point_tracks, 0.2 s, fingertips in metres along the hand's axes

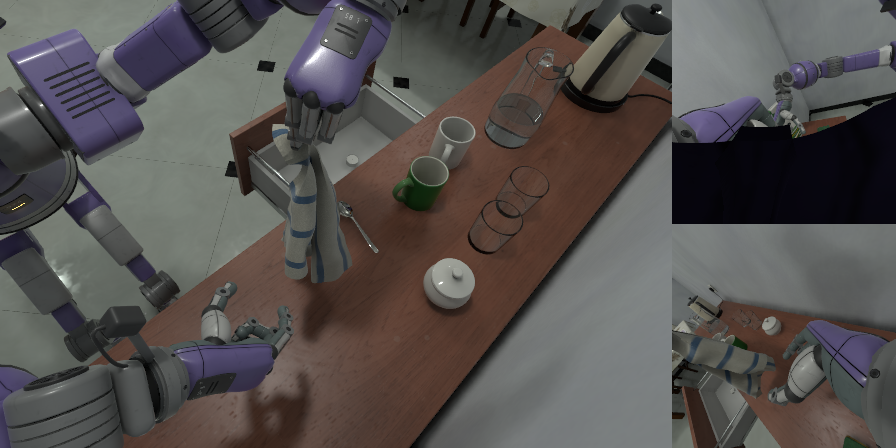R -97 98 486, 4 -45 89, 87 45 19, 36, tips 15 11 125, 15 82 126, 7 44 74, -10 40 66. L -39 -93 427, -26 57 78, 33 -71 62, 0, tips 14 -37 125, 17 -50 125, 7 -45 63, -10 -43 56. Camera 1545, 8 -52 -85
0: (228.7, 381.7, 0.379)
1: (234.5, 293.0, 0.481)
2: (276.4, 311.7, 0.492)
3 thumb: (0.015, 0.011, 0.125)
4 index: (0.015, 0.082, 0.126)
5 middle: (0.007, 0.044, 0.074)
6 ring: (-0.010, 0.040, 0.066)
10: (326.1, 31.4, 0.333)
11: (302.6, 131.4, 0.433)
12: (295.4, 142.0, 0.421)
13 thumb: (0.014, -0.037, 0.125)
14 index: (0.017, -0.050, 0.125)
15 middle: (0.007, -0.045, 0.063)
16 ring: (-0.010, -0.043, 0.056)

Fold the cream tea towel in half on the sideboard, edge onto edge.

0: (225.2, 381.9, 0.379)
1: (234.5, 293.2, 0.481)
2: (276.2, 313.0, 0.491)
10: (327.0, 30.8, 0.332)
11: (303.2, 132.0, 0.432)
12: (297.1, 143.0, 0.419)
13 thumb: (0.016, -0.050, 0.120)
14 index: (0.019, -0.039, 0.121)
